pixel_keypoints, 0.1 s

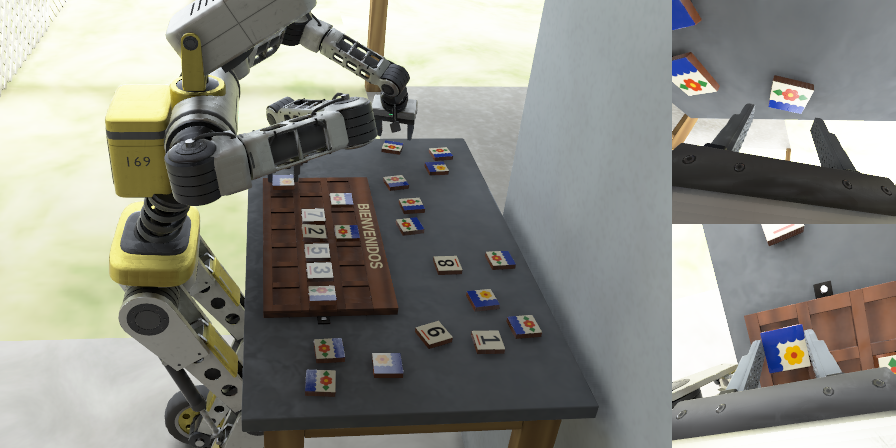R -126 -114 1749, -6 59 81, 100 -2 9, 50. L 157 -243 1960, 8 50 86, -97 -17 18, 70. Base. Camera 1740, 4 -84 -55

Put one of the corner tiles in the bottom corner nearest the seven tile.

R447381503433432503459431503 L555328505 B500500500
